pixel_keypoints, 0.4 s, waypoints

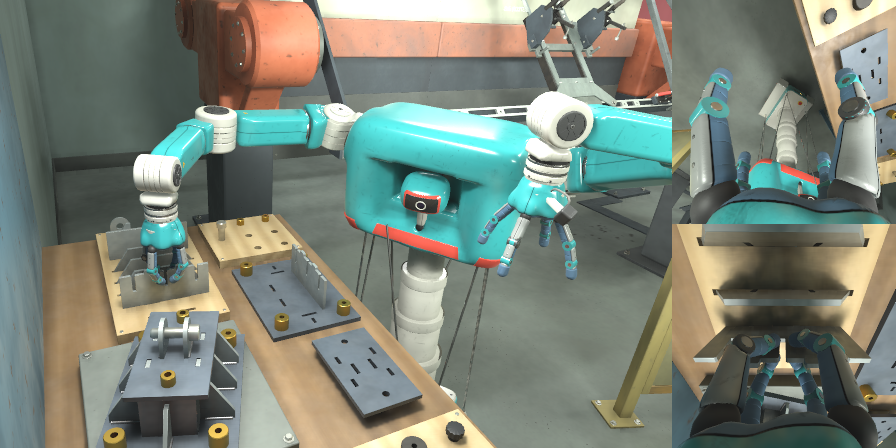R -336 102 1042, -7 90 42, 95 19 -25, 16, tips 0 -15 123, 16 0 123, 0 15 123, -15 0 123. L 296 47 825, -7 90 42, -68 27 -68, 126, tips 0 73 123, 73 0 123, 0 -73 123, -73 0 123. Base. Camera 616, 7 -90 -43

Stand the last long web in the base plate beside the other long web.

R326493500325573499336577501t500504500i494500500m500495500r507500500 L704437500 B500500500
